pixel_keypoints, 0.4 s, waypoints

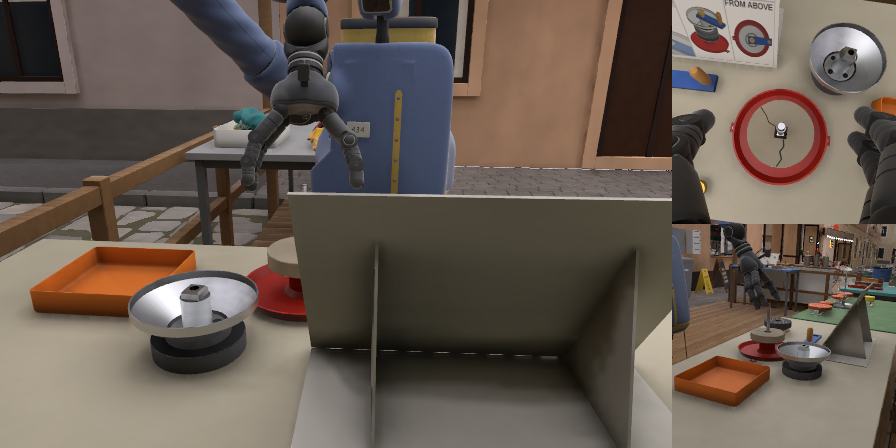R -53 -76 782, -1 97 -23, -100 0 2, 147, tips 0 -86 176, 15 84 178, -15 84 178. Base. Camera 1185, 0 -95 -32

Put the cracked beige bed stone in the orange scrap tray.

R470433550519534552418535551t500500500i500500500m500500500 B500500500
